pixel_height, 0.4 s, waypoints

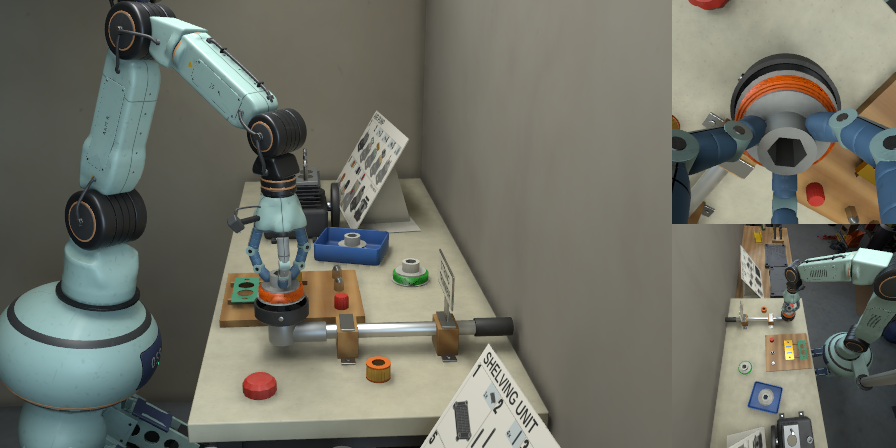R -99 523 1255, 0 100 0, -19 0 98, 31, tips 0 -21 146, 22 12 146, -20 12 146. Base. Camera 673, 0 32 95, 100 1 0

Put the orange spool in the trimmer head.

R280284133500500500485t500516493i480488490m520489489
